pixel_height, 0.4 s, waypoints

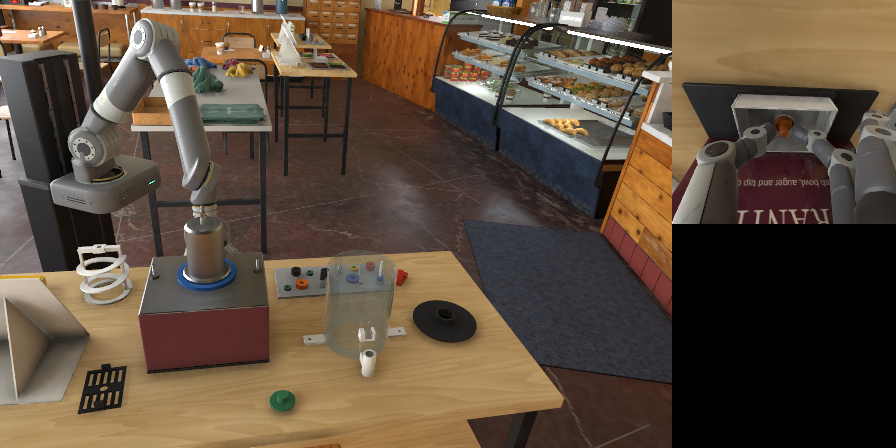R -281 741 1048, 10 96 -27, 98 -4 20, 19, tips 0 -22 176, 30 108 170, 0 21 178, -30 103 173. Base. Camera 787, 3 47 88, 100 -6 0

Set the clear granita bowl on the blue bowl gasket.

R211279049500500500503t500499500i500513490m500501500r500520485 B500500500
